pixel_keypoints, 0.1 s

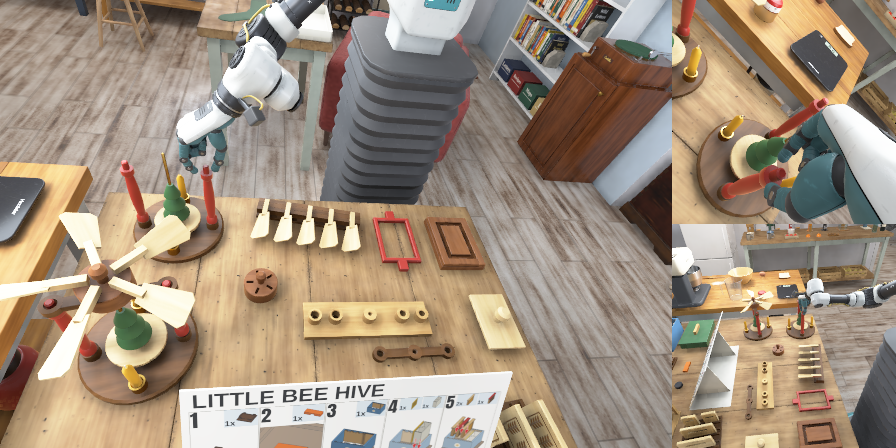R -268 -115 734, -16 65 74, -93 15 -34, 13, tips 15 27 124, 15 66 125, 7 43 68, -10 41 61, -22 40 55. Base. Camera 714, 17 -65 -74

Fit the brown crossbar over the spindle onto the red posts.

R361335497378411499358414496t500494500i500507500m499500505r500500503l501499502
